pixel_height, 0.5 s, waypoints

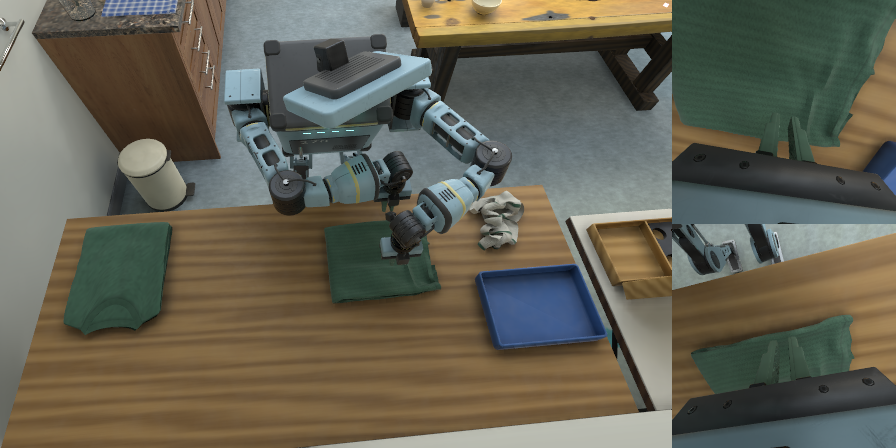R 175 1074 669, 0 100 0, 99 0 11, 14. L 187 1074 478, 0 100 1, 100 0 10, 14. Base. Camera 1172, 1 87 49, 100 -1 0

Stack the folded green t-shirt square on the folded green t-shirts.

R387206098 L395260097 B482444500
